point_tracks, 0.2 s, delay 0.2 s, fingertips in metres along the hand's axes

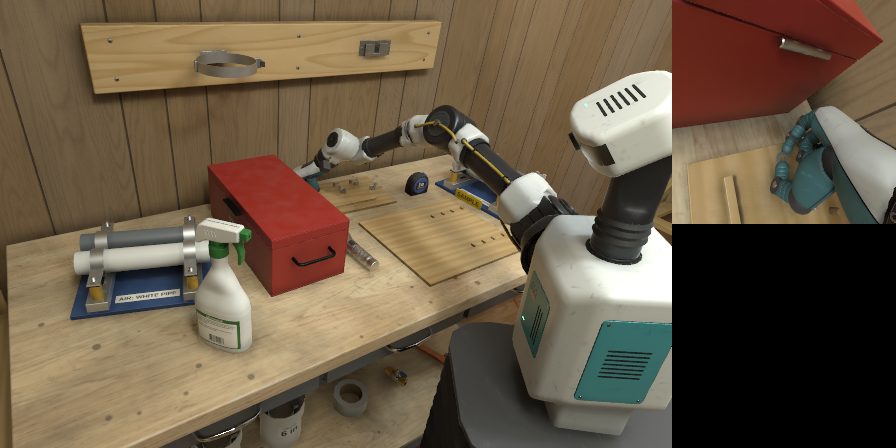R -105 -64 1329, -8 84 53, -97 -19 16, 3, tips 17 33 106, 19 59 108, 7 43 67, -9 40 59, -21 39 54. Base. Camera 666, 8 -84 -53
0: (301.2, 164.2, 1.265)
1: (303.3, 202.0, 1.327)
2: (295.9, 200.6, 1.331)
3 thumb: (0.017, 0.033, 0.106)
4 index: (0.019, 0.059, 0.108)
5 middle: (0.007, 0.043, 0.067)
6 ring: (-0.009, 0.040, 0.059)
7 little: (-0.021, 0.039, 0.054)
base: (0.000, 0.000, 0.000)

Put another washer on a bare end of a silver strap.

0: (303.5, 142.2, 1.225)
1: (304.9, 182.0, 1.288)
2: (298.2, 180.9, 1.290)
3 thumb: (0.018, 0.036, 0.104)
4 index: (0.019, 0.055, 0.106)
5 middle: (0.007, 0.044, 0.064)
6 ring: (-0.010, 0.041, 0.058)
7 little: (-0.021, 0.041, 0.052)
